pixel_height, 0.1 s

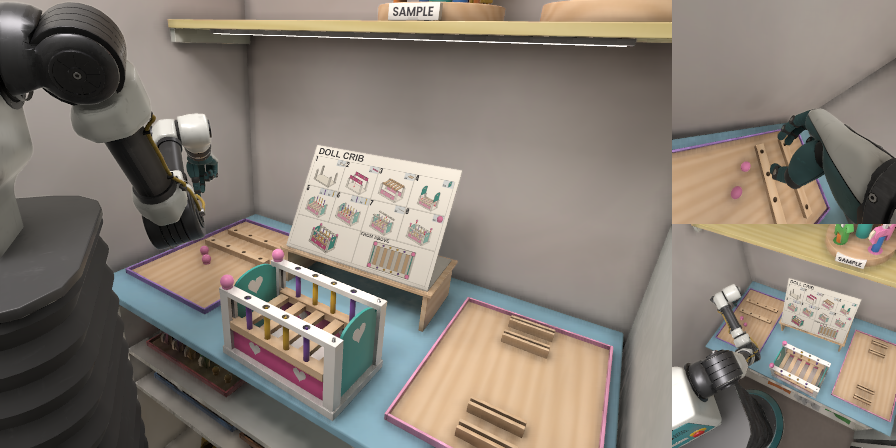R -372 398 1116, -2 100 2, -21 -2 98, 38, tips 15 20 124, 24 73 125, 7 73 125, -10 40 66, -21 40 59. Base. Camera 601, 1 40 92, 100 -3 0

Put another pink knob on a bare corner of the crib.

R199198178500480499499t500500500i500500500m500500500r500500500l499500499 B500500500
